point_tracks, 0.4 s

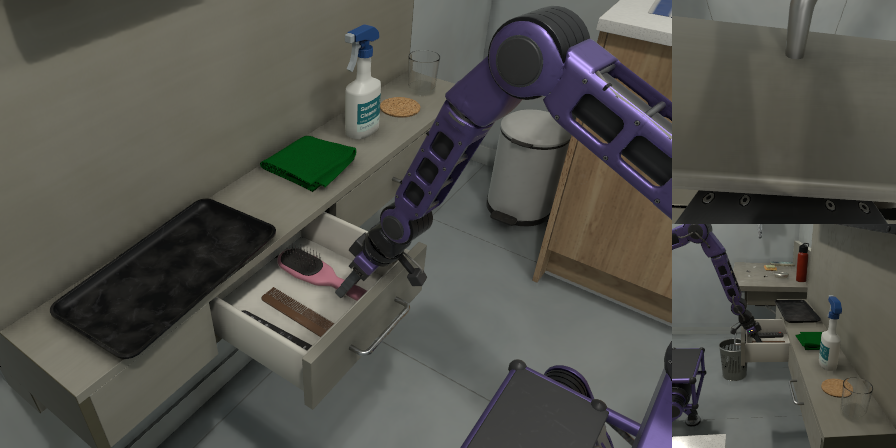R 22 119 1163, -38 52 77, -60 50 -63, 27. Camera 828, 0 -79 -62
0: (373.0, 254.8, 1.071)
1: (353.4, 278.2, 1.178)
2: (339.2, 291.7, 1.149)

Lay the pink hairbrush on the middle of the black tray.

0: (372.4, 248.6, 1.068)
1: (349.8, 277.6, 1.166)
2: (343.8, 283.7, 1.153)
